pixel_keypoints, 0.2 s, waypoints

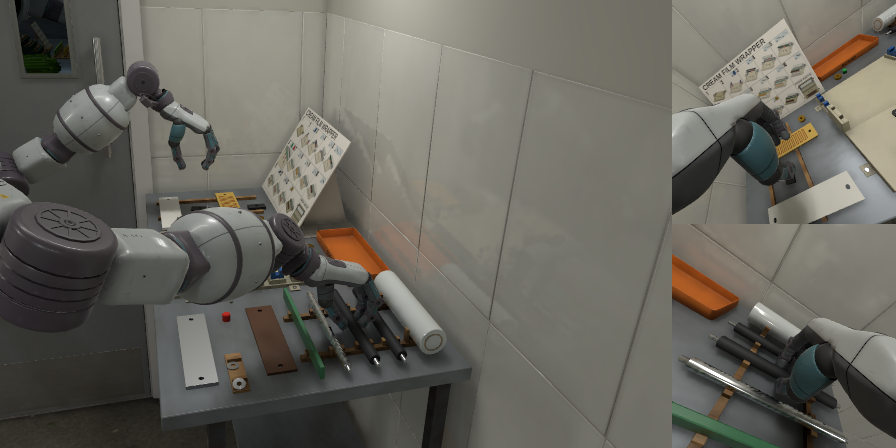R 29 190 1208, 15 88 44, 94 -26 20, 16, tips 22 41 152, 34 78 155, 9 79 154. L -388 -167 1640, -5 92 39, -95 7 -29, 41, tips 21 -28 153, 33 -89 154, 9 -89 154. Base. Camera 1476, 5 -92 -39

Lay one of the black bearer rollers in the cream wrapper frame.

R505564500508642501519638499t501511497i499491497m500496498 L356343500348408501367407499t500500500i500501500 B500500500
